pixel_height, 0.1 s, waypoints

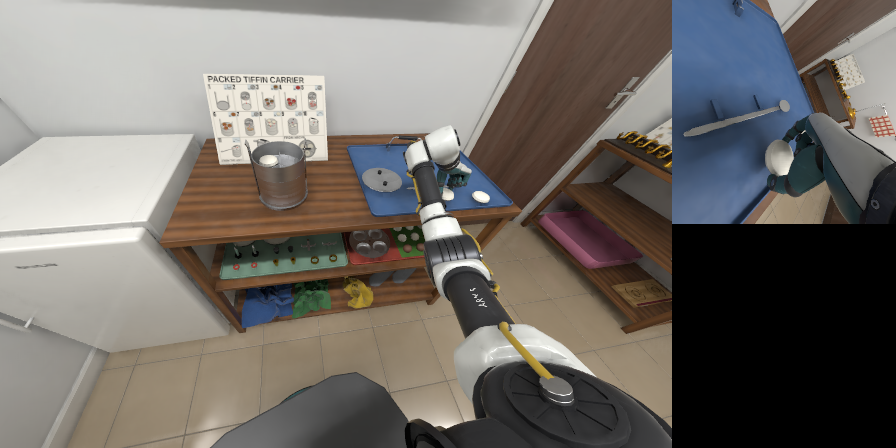R 395 462 586, 17 97 -19, 76 0 65, 34, tips 15 12 124, 15 79 125, 6 44 67, -10 41 59, -21 41 53. Base. Head -25 40. Camera 507, 4 74 68, 100 -6 0

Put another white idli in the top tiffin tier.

R429176103500481500485t500506500i500495499m500500500r500500500l501500501 B500501500 E497501
